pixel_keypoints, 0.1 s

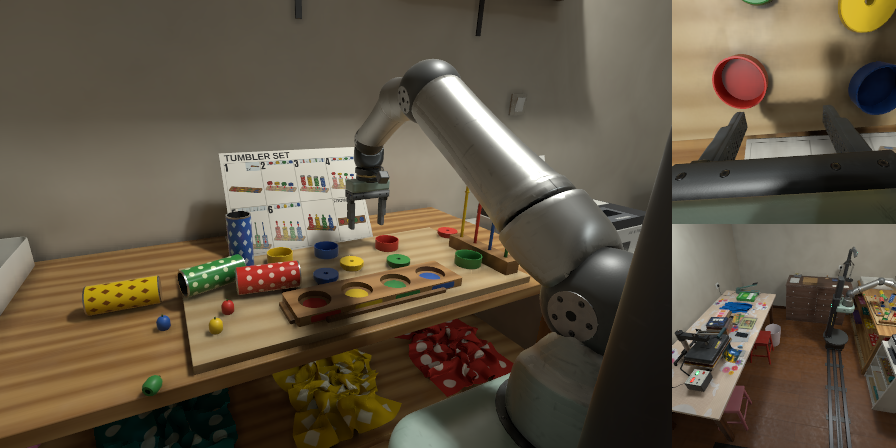R 84 -4 1023, -1 95 33, -91 13 -40, 81. Base. Camera 419, 1 -95 -33

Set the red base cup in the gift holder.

R535429496
